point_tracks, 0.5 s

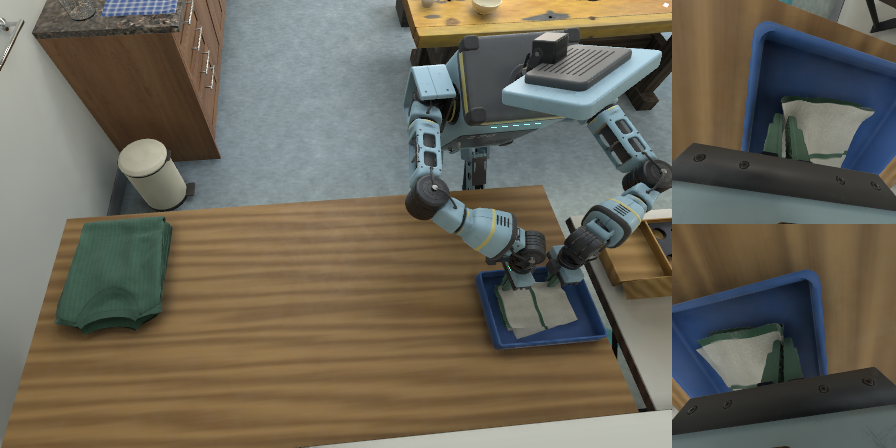R 525 192 1204, 1 62 79, -10 -78 61, 3. L 670 180 1213, 1 61 79, 9 79 -61, 7. Base. Camera 1172, 1 -49 -87
0: (518.6, 264.3, 1.110)
1: (506.0, 288.2, 1.197)
2: (503.3, 281.7, 1.211)
10: (567.5, 259.9, 1.119)
11: (551.6, 284.4, 1.205)
12: (547.9, 276.9, 1.221)
base: (0.000, 0.000, 0.000)

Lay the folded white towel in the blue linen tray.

0: (518.9, 264.5, 1.109)
1: (506.2, 288.2, 1.197)
2: (503.2, 280.7, 1.213)
10: (568.0, 260.1, 1.118)
11: (551.6, 284.0, 1.206)
12: (548.0, 276.6, 1.222)
